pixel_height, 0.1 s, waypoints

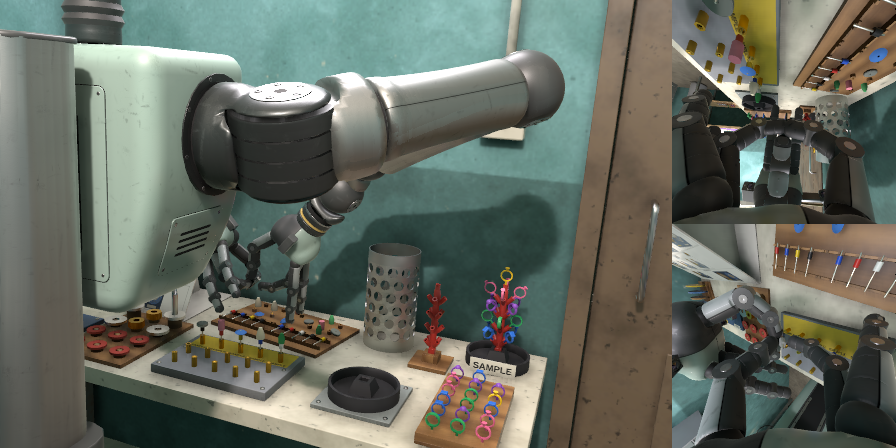R -119 359 1112, -59 77 25, 74 64 -22, 11, tips 0 -16 145, 23 91 139, 0 12 146, -23 91 139. L -135 377 1117, 65 71 -28, 39 1 92, 0, tips 0 8 128, 23 -84 142, 0 -4 131, -23 -84 142. Base. Camera 500, 1 22 98, 100 -5 0

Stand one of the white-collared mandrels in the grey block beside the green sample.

R259277141501500500504t500498499i500499501m500501500r500499501 L250285124500500500501t500496497i500500500m500503499r500501500 B500501500
